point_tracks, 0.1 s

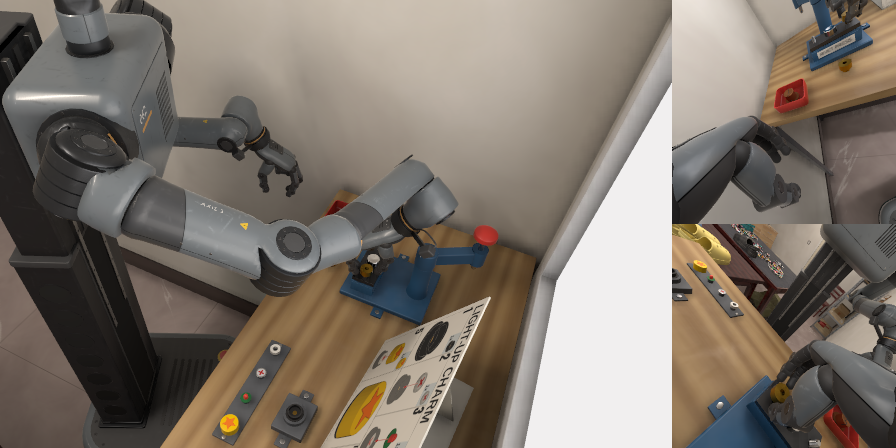R 66 92 1114, -6 70 72, -99 -14 5, 31, tips 17 23 124, 26 71 125, 6 70 124, -13 41 66. L -147 -89 1326, -17 70 69, -98 -7 -17, 40, tips 17 -18 123, 26 -75 124, 6 -75 125, -13 -40 67. Base. Camera 932, 6 -70 -71
0: (372.6, 227.5, 1.029)
1: (378.1, 268.2, 1.113)
2: (354.4, 264.8, 1.116)
3: (0.017, 0.023, 0.124)
4: (0.026, 0.071, 0.125)
5: (0.006, 0.070, 0.124)
6: (-0.013, 0.041, 0.066)
10: (281.5, 149.6, 1.242)
11: (264.8, 186.6, 1.320)
12: (288.8, 188.5, 1.331)
13: (0.017, -0.018, 0.123)
14: (0.026, -0.075, 0.124)
15: (0.006, -0.075, 0.125)
16: (-0.013, -0.040, 0.067)
base: (0.000, 0.000, 0.000)

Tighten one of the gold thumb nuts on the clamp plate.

0: (372.7, 227.5, 1.029)
1: (377.9, 268.3, 1.113)
2: (354.8, 265.0, 1.115)
3: (0.017, 0.025, 0.124)
4: (0.025, 0.069, 0.125)
5: (0.006, 0.069, 0.124)
10: (281.5, 149.7, 1.242)
11: (264.7, 186.7, 1.320)
12: (288.9, 188.6, 1.330)
16: (-0.013, -0.040, 0.066)
